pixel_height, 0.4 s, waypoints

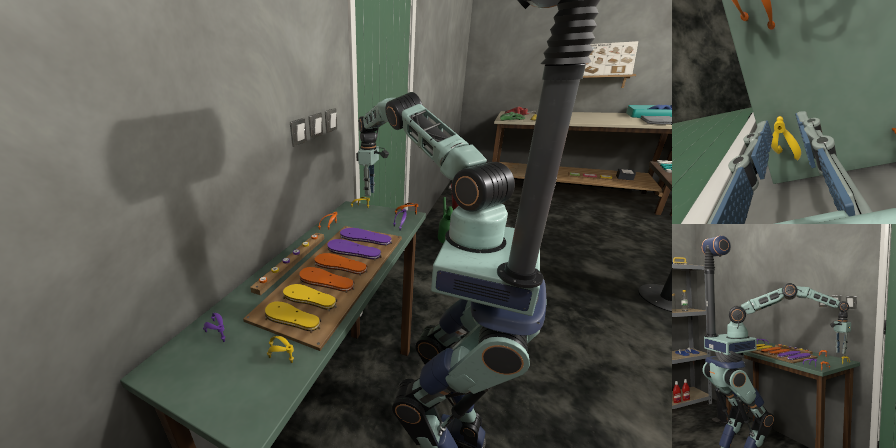R 118 529 1414, 1 100 -2, -42 -1 -91, 34. Base. Camera 612, -2 44 90, 100 6 0

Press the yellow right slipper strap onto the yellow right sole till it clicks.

R368192064501509500500 B500500500
